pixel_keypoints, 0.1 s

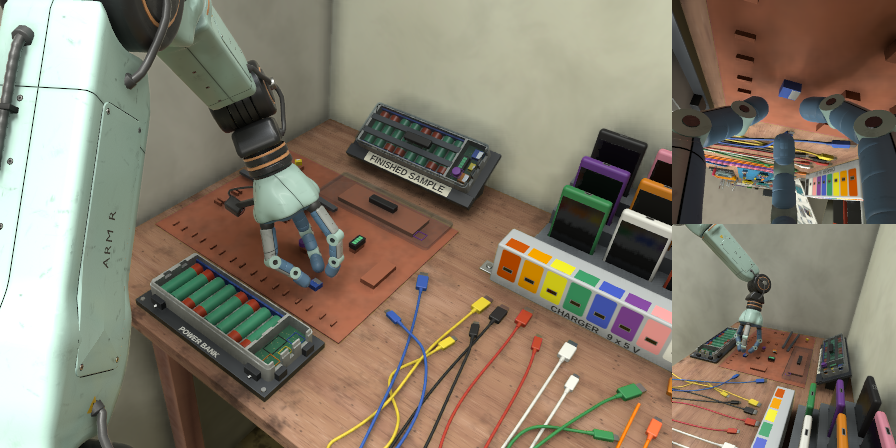R -27 62 845, 37 88 29, 79 -46 40, 28, tips 0 -22 147, 19 11 147, -19 11 147. Camera 608, 4 -78 -62

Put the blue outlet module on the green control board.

R453447488468577495491551508t500500500i500500500m500499499
